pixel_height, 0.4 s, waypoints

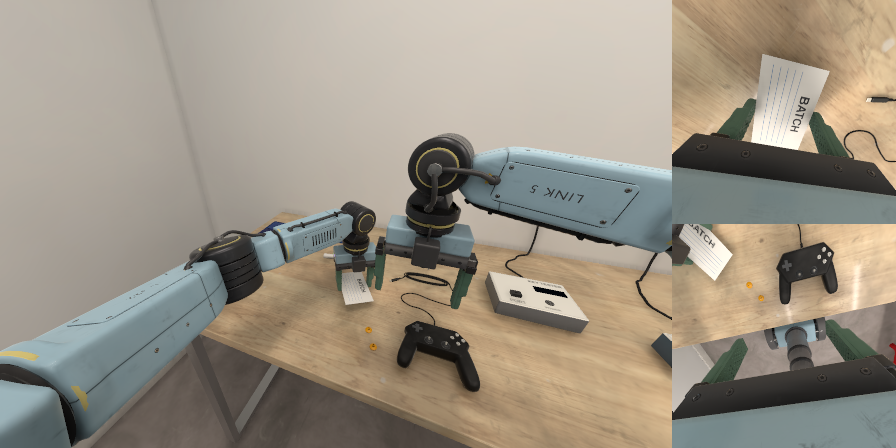R 133 265 286, 0 100 0, 94 0 -35, 110. L 52 438 497, 1 100 1, 99 -1 16, 76. Camera 481, 0 45 90, 100 0 0

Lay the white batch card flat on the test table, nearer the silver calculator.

R415289215 L302283042500500500498
